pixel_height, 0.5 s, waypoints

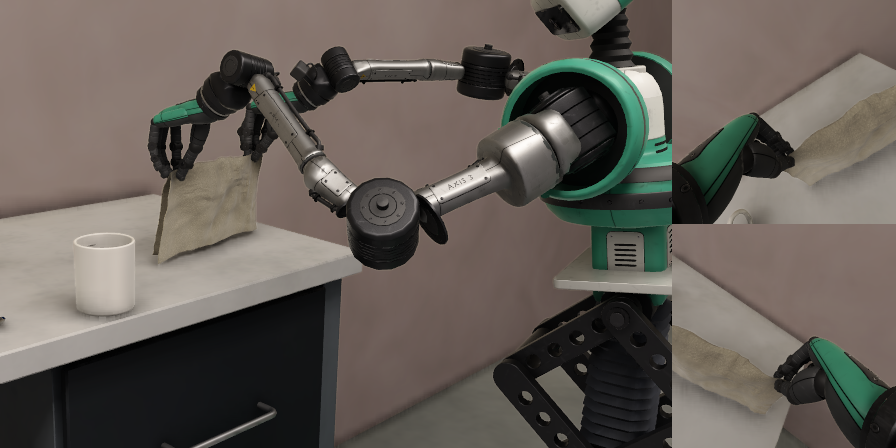R -141 267 1567, -30 95 -8, -85 -22 48, 0, tips 15 40 124, 22 52 126, 4 57 123, -13 49 122, -27 51 109. L -245 266 1374, -19 98 11, 85 22 -47, 0, tips 16 -38 126, 22 -51 126, 5 -52 126, -12 -48 122, -28 -49 109. Camera 420, 1 24 97, 100 -4 0

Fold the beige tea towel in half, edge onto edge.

R282183104509500516500t504529486i497480491m500497499r500500500l500500500 L209205104509500516500t503465483i497518492m500510495r500500500l500500500
